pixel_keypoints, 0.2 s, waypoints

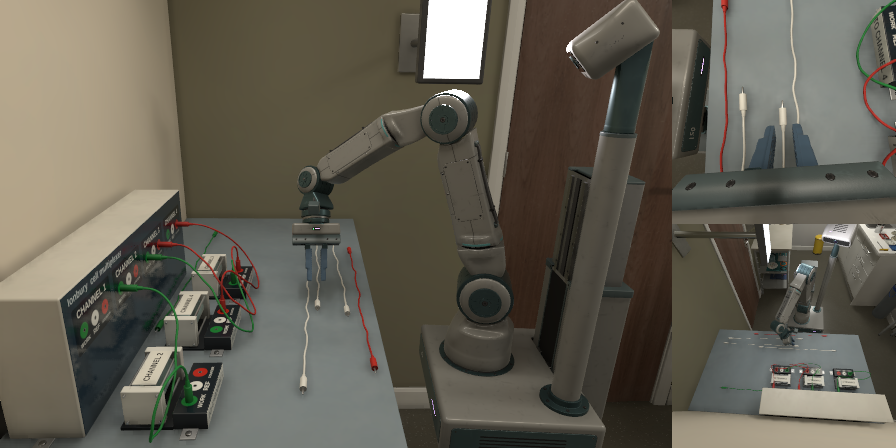R -45 120 1098, 1 99 -16, -100 0 -8, 20. Base. Camera 530, 2 -95 -32

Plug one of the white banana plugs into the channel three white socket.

R479506498488582498471583498 B500500500
